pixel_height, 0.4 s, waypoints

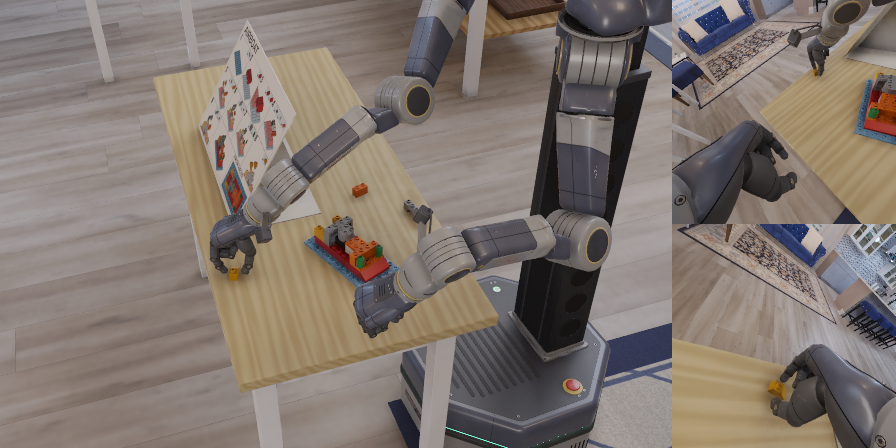R -225 1090 1126, 0 100 0, -100 0 8, 14, tips 15 26 124, 15 67 125, 7 44 74, -10 40 66, -22 39 60. L 57 999 905, 13 96 26, 99 -13 -1, 11, tips 15 -28 124, 15 -65 125, 6 -43 74, -10 -40 66, -22 -40 59. Base. Camera 1111, -1 66 75, 100 2 0

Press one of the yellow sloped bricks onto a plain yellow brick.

R233268021500500500490t500506500i500491500m500500500r500500500l500500500 L382317112500500500501t500500500i500501500m500500500r500500499l500500500 B500500500
